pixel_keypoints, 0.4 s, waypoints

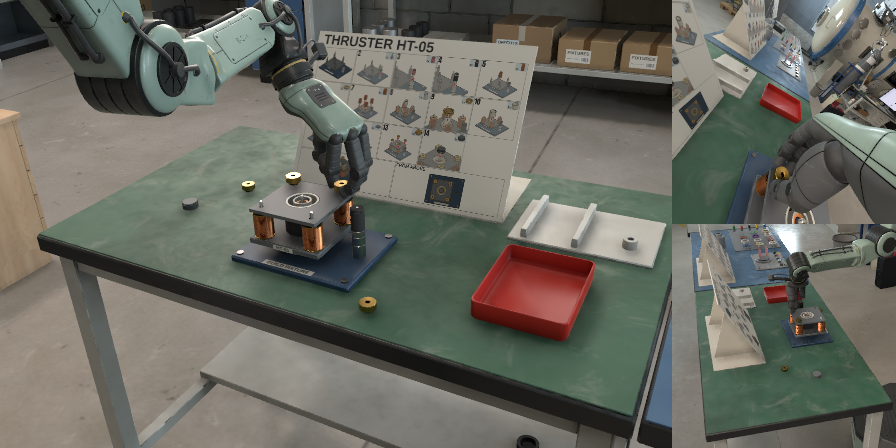R 8 -68 1085, 6 87 48, 70 31 -64, 16, tips 21 39 148, 31 73 149, 8 74 150, -13 52 67. Base. Camera 565, -5 -88 -47

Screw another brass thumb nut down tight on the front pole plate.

R500327500502431497507439502t501515496i499494498m500490496r500500500 B500500500
